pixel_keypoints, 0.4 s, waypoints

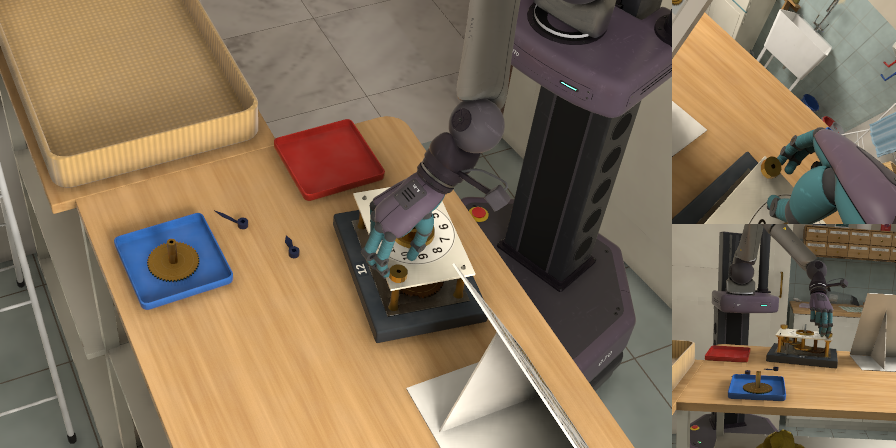R 92 52 1643, -5 67 74, -87 34 -37, 35, tips 14 23 125, 24 74 126, 6 71 125, -10 40 66, -22 39 59. Camera 1363, 4 -67 -74

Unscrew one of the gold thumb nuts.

R572501482579575483550594484t501499500i500497500m500500500r500500499l500500500
